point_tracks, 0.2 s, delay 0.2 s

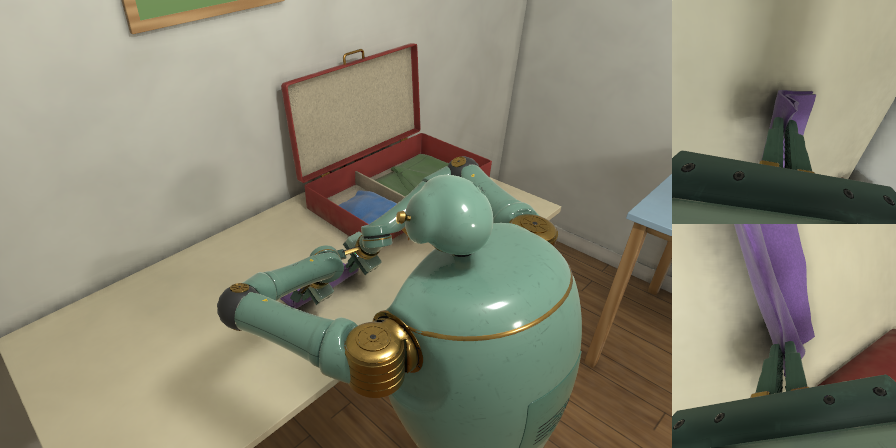R 46 128 1526, -30 47 83, -57 -79 24, 6. L -88 198 1435, -31 47 83, -56 -79 24, 4. Base. Camera 1037, -4 -82 -57
0: (364.3, 248.6, 1.427)
1: (352.8, 269.2, 1.523)
2: (347.9, 262.4, 1.530)
10: (315.4, 276.8, 1.336)
11: (301.4, 289.7, 1.438)
12: (306.1, 296.8, 1.432)
base: (0.000, 0.000, 0.000)

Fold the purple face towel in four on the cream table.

0: (372.7, 258.8, 1.414)
1: (359.3, 277.2, 1.513)
2: (354.3, 269.6, 1.518)
10: (324.3, 288.2, 1.324)
11: (308.4, 298.7, 1.426)
12: (312.2, 304.8, 1.422)
